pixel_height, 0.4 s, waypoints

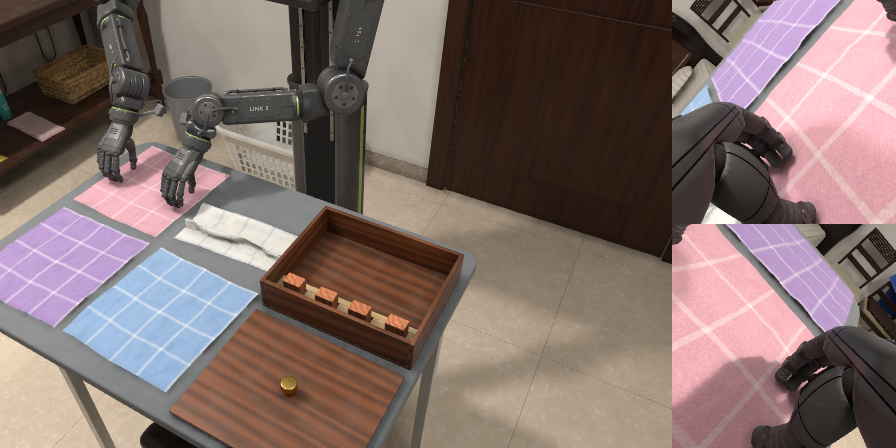R -497 833 1132, -1 100 -2, -37 -2 -93, 41, tips 13 12 104, 18 66 106, 4 66 105, -10 66 102, -23 68 92. L -349 832 1045, -1 100 -2, 63 2 77, 41, tips 13 -13 105, 18 -66 105, 4 -66 106, -10 -67 102, -23 -68 92. Base. Camera 848, 0 66 75, 100 0 0

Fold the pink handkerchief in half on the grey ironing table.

R125171013500500500501t500500501i500500500m500500500r500500500l500500500 L181195012500500500501t500500500i500500500m500500500r499500500l500501500 B500500500
